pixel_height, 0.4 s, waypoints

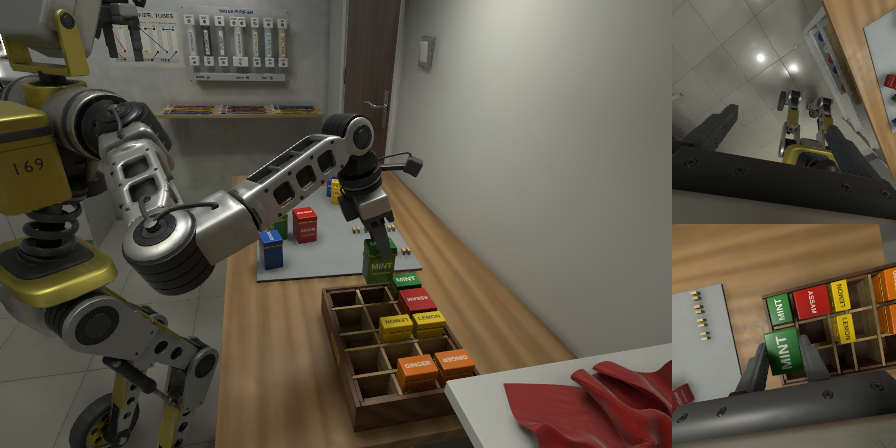R 93 340 566, 33 94 7, 21 0 -98, 37. L -569 96 1117, 0 100 0, 84 0 -55, 110. Base. Camera 507, 2 47 88, 100 -4 0

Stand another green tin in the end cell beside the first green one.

R379256142500500500490 L125054411 B500500500
